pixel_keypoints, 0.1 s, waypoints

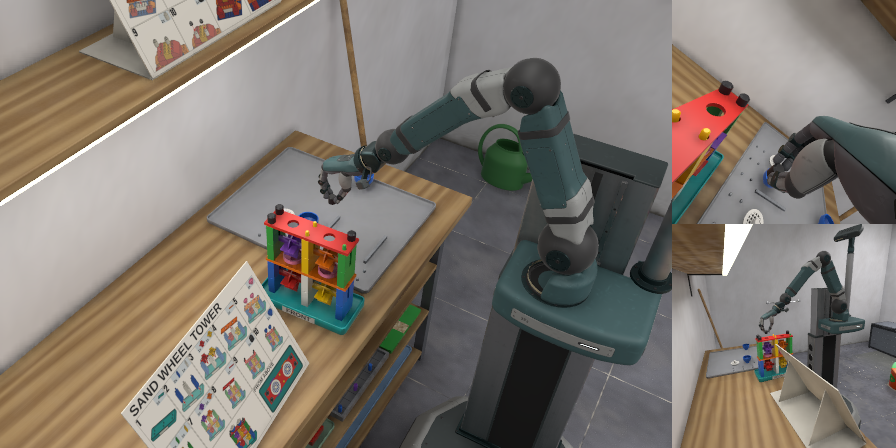R -9 -68 1711, -16 71 68, -79 -50 34, 12, tips 15 32 124, 21 59 126, 4 60 125. Base. Camera 1332, 3 -75 -66

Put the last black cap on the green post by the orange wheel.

R511419444507484446499478443t501511497i499493498m500497499 B500500500
